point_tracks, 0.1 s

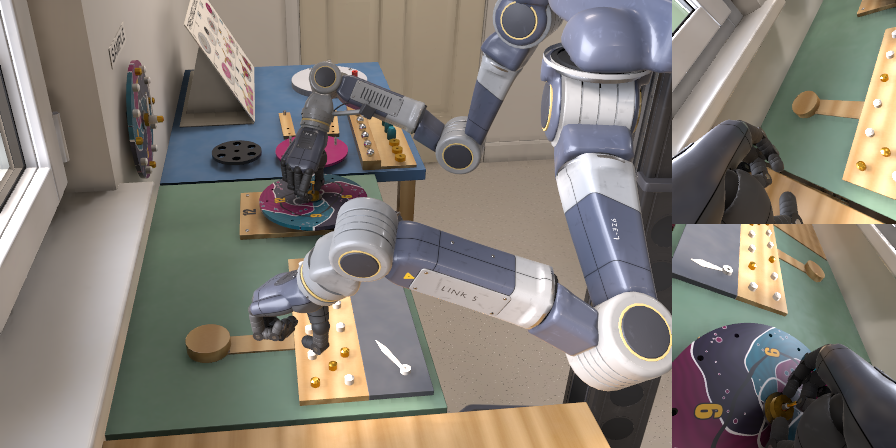R -50 -53 1488, 1 85 52, -39 48 -78, 11, tips 17 27 107, 18 63 108, 6 43 74, -10 40 66, -21 39 60. L -53 153 937, 1 85 52, 82 29 -49, 12, tips 17 -28 107, 18 -66 108, 6 -43 74, -10 -40 66, -22 -39 60. Base. Camera 760, -1 -85 -52
0: (309.0, 143.1, 1.425)
1: (313.7, 193.4, 1.500)
2: (307.2, 200.4, 1.476)
3: (0.017, 0.027, 0.107)
4: (0.018, 0.063, 0.108)
5: (0.006, 0.043, 0.074)
6: (-0.010, 0.040, 0.066)
7: (-0.021, 0.039, 0.060)
10: (289.5, 265.7, 0.875)
11: (303.7, 347.6, 0.930)
12: (283.8, 338.4, 0.945)
13: (0.017, -0.028, 0.107)
14: (0.018, -0.066, 0.108)
15: (0.006, -0.043, 0.074)
16: (-0.010, -0.040, 0.066)
17: (-0.022, -0.039, 0.060)
base: (0.000, 0.000, 0.000)

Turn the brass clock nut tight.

0: (309.8, 142.9, 1.425)
1: (315.4, 195.1, 1.493)
2: (307.3, 198.1, 1.483)
3: (0.018, 0.034, 0.104)
4: (0.019, 0.057, 0.104)
5: (0.007, 0.043, 0.071)
6: (-0.010, 0.040, 0.063)
7: (-0.021, 0.039, 0.057)
10: (291.2, 265.4, 0.874)
11: (305.2, 347.3, 0.929)
12: (285.3, 338.1, 0.945)
14: (0.018, -0.065, 0.108)
17: (-0.021, -0.039, 0.060)
